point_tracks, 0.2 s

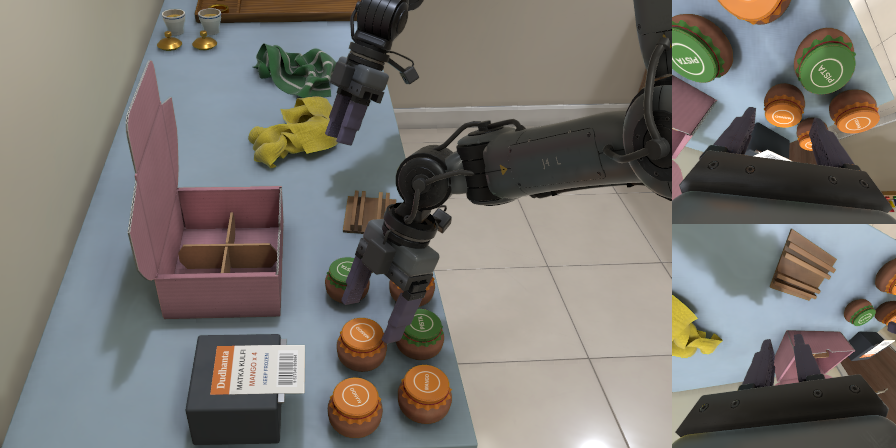R 7 -156 1164, -33 90 27, 49 41 -77, 30. L 50 121 910, -31 86 41, 60 51 -61, 76. Base. Camera 754, 1 -77 -63
0: (363.1, 65.5, 1.132)
1: (332.2, 128.3, 1.183)
2: (346.5, 137.1, 1.145)
10: (403.1, 237.0, 0.861)
11: (395.1, 334.3, 0.881)
12: (349.8, 292.0, 0.940)
base: (0.000, 0.000, 0.000)

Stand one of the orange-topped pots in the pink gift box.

0: (362.9, 65.4, 1.132)
1: (332.0, 128.2, 1.183)
2: (346.3, 137.0, 1.145)
10: (400.4, 245.1, 0.867)
11: (392.6, 341.6, 0.886)
12: (347.7, 299.1, 0.945)
